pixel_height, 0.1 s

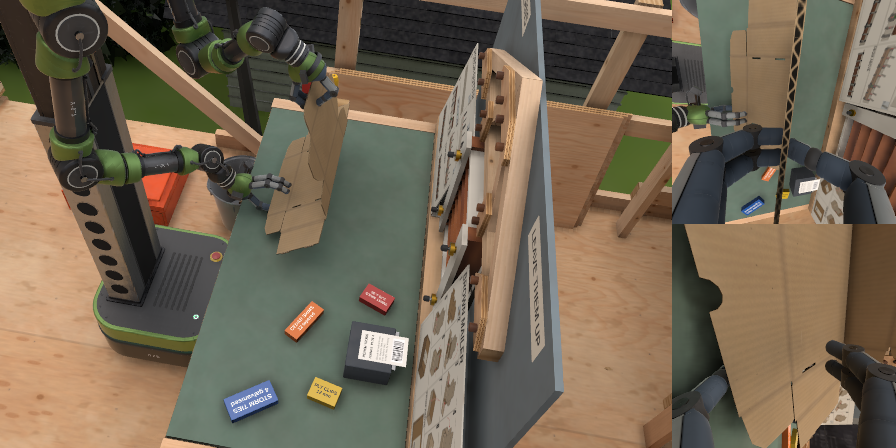R -67 1388 1119, 96 22 -16, 22 -98 -4, 90, tips 0 -54 145, 12 53 147, -12 53 147. L 22 1084 1175, 24 97 -4, 96 -24 -15, 0, tips 0 8 129, 12 -7 129, -12 -7 129. Base. Camera 1472, 5 80 60, 100 -6 0

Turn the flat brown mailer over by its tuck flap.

R277197084500500504499t500500500i500501500m500501500 L326114363501500510500t500489492i500508495m500508495 B500500500
